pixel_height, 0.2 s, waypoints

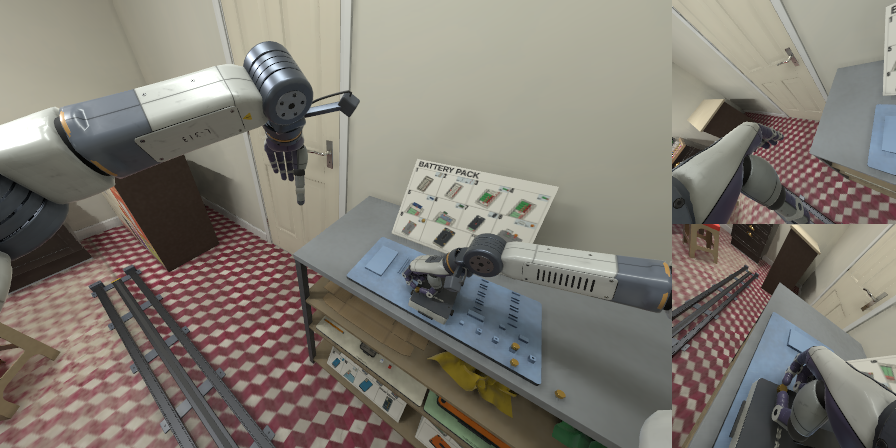R 230 521 406, 0 100 -2, -69 1 72, 2, tips 18 34 105, 19 58 107, 7 44 71, -10 40 63, -21 39 57. L -83 218 446, 0 100 0, 23 0 -97, 96, tips 15 12 123, 21 -106 124, 4 -106 125, -13 -107 122, -28 -104 102. Base. Camera 560, 0 58 81, 100 0 0

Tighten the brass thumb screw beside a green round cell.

R417290038500550499498t501506498i501494498m500500495r500500495l500501496 L297185341 B500500500
